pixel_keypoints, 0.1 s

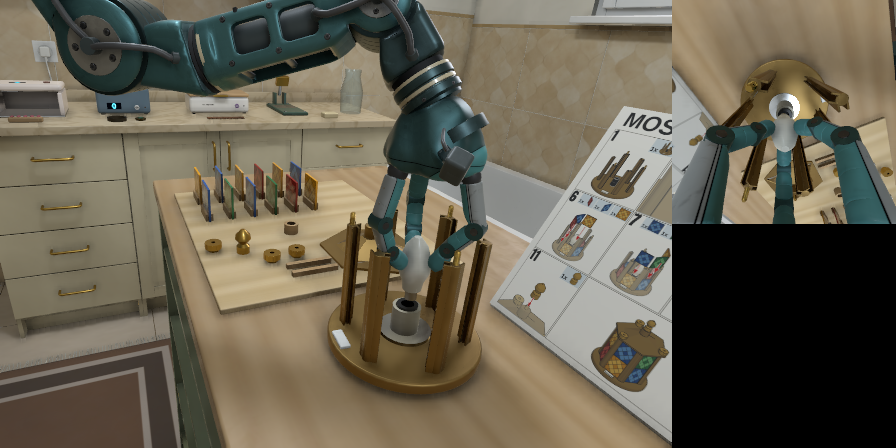R 86 30 474, -7 92 39, -85 -26 45, 26, tips 0 -21 151, 19 11 152, -19 11 152. Base. Camera 324, 7 -92 -39

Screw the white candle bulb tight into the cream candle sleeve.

R595379504592551511565539496t500513494i481489489m520491489 B500500500
